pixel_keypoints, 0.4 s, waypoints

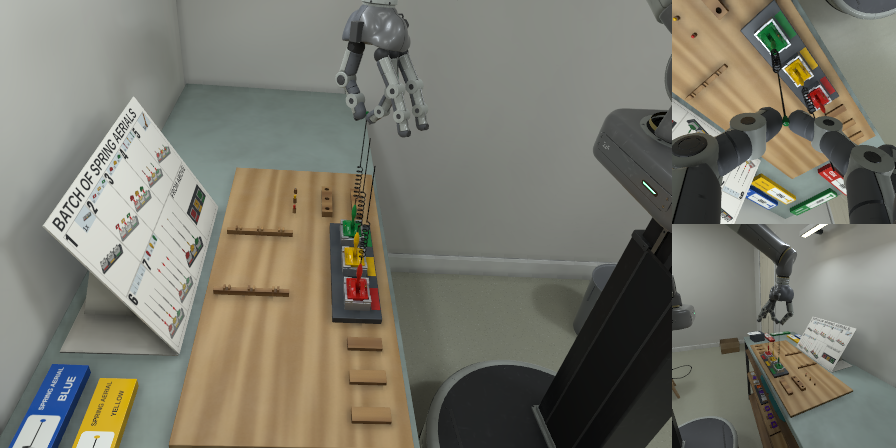R 55 -205 920, -9 88 46, 78 35 -51, 4, tips 0 -14 175, 30 99 175, 0 13 178, -30 99 175. Base. Camera 708, 8 -79 -60

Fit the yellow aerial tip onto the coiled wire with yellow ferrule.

R537206487521310490537315484t500494500i500519487m500503500r500520487 B500500500
